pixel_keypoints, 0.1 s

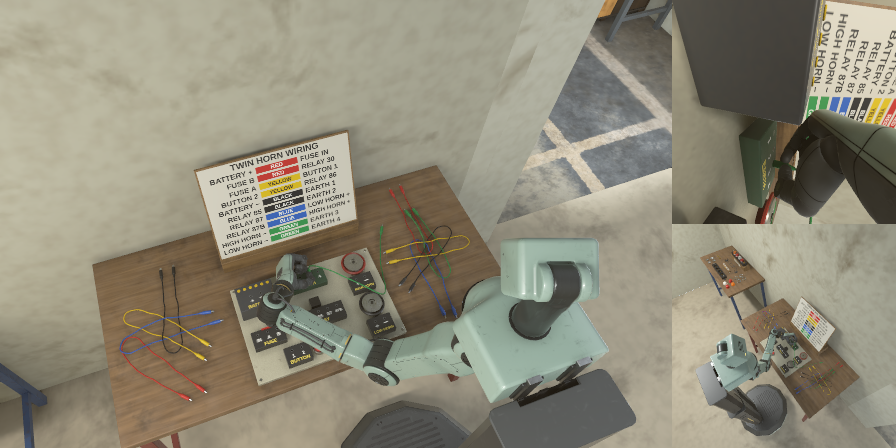R -82 148 1726, 72 -2 70, -48 -74 47, 0, tips 20 43 129, 25 65 133, 8 54 76, -14 52 67. Base. Camera 1574, 3 -56 -83

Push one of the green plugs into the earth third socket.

R444573499476574498472562500t506523486i506476481m500500500r500500500 B500500500
